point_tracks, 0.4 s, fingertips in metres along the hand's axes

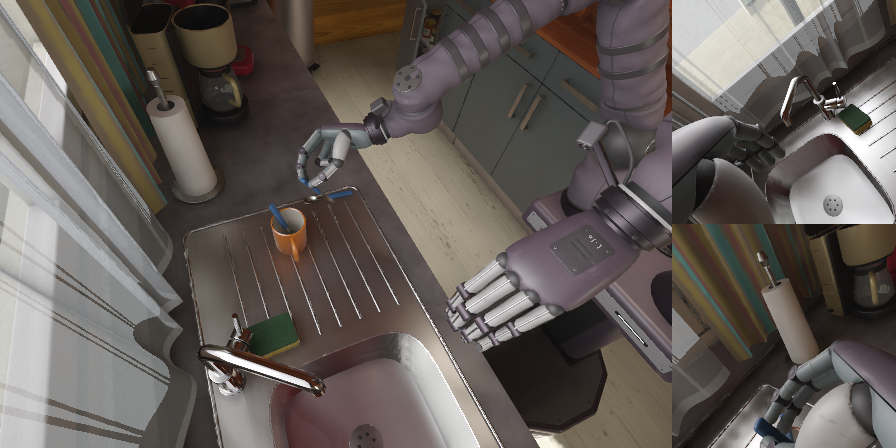R -54 -91 706, -57 82 7, -71 -53 46, 8, tips 16 28 140, 23 51 140, 6 50 141, -9 36 57, -23 36 52. L 203 88 436, -2 58 82, 93 -30 24, 114, tips 15 24 137, 21 -109 141, 4 -109 141, -13 -110 136, -28 -111 118. Camera 1608, 3 -58 -82
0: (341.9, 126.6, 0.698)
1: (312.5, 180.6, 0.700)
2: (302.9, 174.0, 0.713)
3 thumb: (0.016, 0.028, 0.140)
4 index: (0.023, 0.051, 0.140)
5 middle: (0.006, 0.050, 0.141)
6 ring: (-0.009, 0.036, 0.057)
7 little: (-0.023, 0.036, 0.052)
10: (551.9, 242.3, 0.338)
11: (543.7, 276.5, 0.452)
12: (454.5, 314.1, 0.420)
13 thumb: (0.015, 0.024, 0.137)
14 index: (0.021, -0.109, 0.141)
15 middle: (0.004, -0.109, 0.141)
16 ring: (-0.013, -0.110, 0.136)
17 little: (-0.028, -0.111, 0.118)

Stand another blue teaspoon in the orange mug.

0: (339.6, 135.2, 0.684)
1: (287.2, 169.2, 0.673)
2: (283.7, 163.1, 0.685)
3 thumb: (0.017, 0.052, 0.132)
4 index: (0.021, 0.041, 0.135)
5 middle: (0.005, 0.037, 0.134)
6 ring: (-0.009, 0.035, 0.058)
10: (552.2, 242.8, 0.338)
11: (543.8, 276.8, 0.452)
12: (454.6, 314.5, 0.420)
